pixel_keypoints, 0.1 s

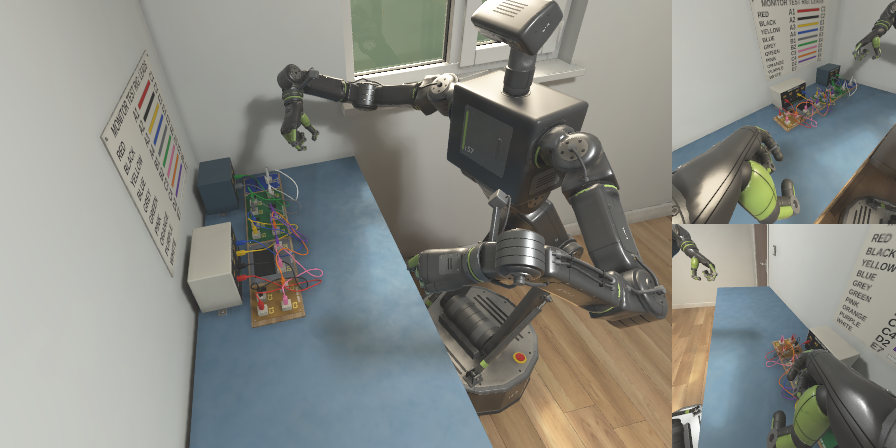R -76 -238 1247, 52 77 36, -46 61 -65, 28, tips 16 17 107, 16 77 107, 7 43 74, -10 40 66, -21 39 60. L 198 95 807, 14 34 93, 99 3 -16, 15, tips 17 -26 106, 17 -68 108, 7 -44 74, -10 -40 66, -22 -39 60. Base. Camera 898, -9 -76 -65

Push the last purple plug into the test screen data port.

done
